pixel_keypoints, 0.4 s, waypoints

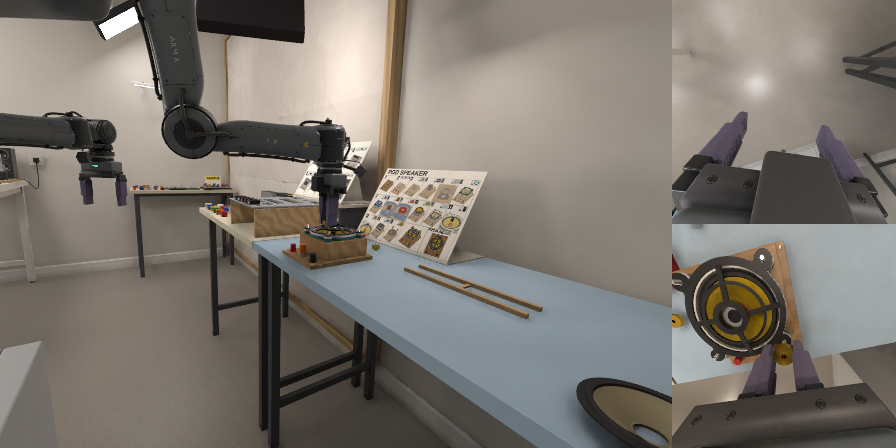R -21 -11 813, -4 98 18, 53 17 -83, 25. L -718 -71 949, -4 98 18, 100 4 0, 94. Camera 1055, 4 -98 -18

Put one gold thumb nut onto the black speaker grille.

R493432504490498491493500516
